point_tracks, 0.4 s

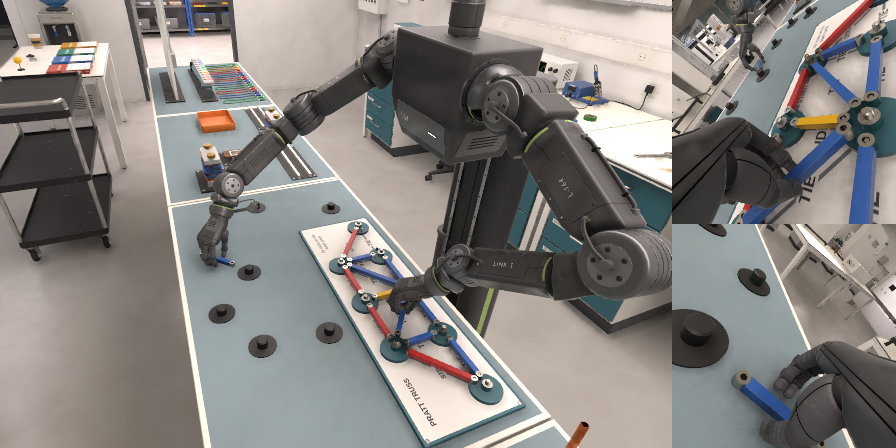R -320 94 1154, -3 83 55, -40 50 -77, 30, tips 13 18 104, 20 60 106, 5 61 105, -9 34 56, -18 33 51. L 157 194 969, -8 82 57, 94 26 -24, 7, tips 13 -32 105, 19 -52 107, 3 -51 106, -8 -34 56, -18 -33 50. Base. Camera 737, 3 -83 -55
0: (211.7, 220.5, 1.088)
1: (223.1, 252.4, 1.173)
2: (211.9, 262.6, 1.135)
3: (0.013, 0.018, 0.104)
4: (0.020, 0.060, 0.106)
5: (0.005, 0.061, 0.105)
6: (-0.009, 0.034, 0.056)
7: (-0.018, 0.033, 0.051)
10: (413.3, 268.2, 0.900)
11: (409.3, 309.6, 0.965)
12: (397.9, 306.1, 0.972)
13: (0.013, -0.032, 0.105)
14: (0.019, -0.052, 0.107)
15: (0.003, -0.051, 0.106)
16: (-0.008, -0.034, 0.056)
17: (-0.018, -0.033, 0.050)
base: (0.000, 0.000, 0.000)

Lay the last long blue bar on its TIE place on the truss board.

0: (211.8, 220.4, 1.088)
1: (223.2, 252.2, 1.173)
2: (211.9, 262.5, 1.135)
4: (0.019, 0.061, 0.105)
10: (412.6, 273.0, 0.908)
11: (407.2, 313.4, 0.974)
12: (398.8, 310.7, 0.979)
13: (0.013, -0.052, 0.097)
14: (0.018, -0.042, 0.104)
15: (0.004, -0.042, 0.102)
